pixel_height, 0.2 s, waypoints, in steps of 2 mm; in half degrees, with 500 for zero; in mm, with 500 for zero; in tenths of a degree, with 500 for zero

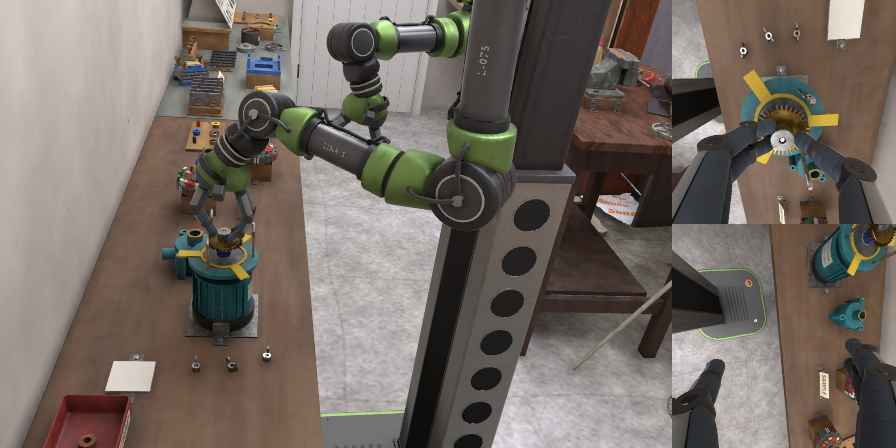R 69 566 1209, -27 95 -15, -96 -28 -9, 126, tips 0 -75 146, 12 74 147, -12 74 147. L -142 618 997, 0 100 0, -100 0 6, 19, tips 0 19 145, 12 -17 146, -12 -18 146. Base. Camera 1607, 5 51 86, 100 -9 0

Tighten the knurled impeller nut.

R343161520500500500500i500500500m500500500 L222230494500500500504t500500500i500497500m500497500 B500500500
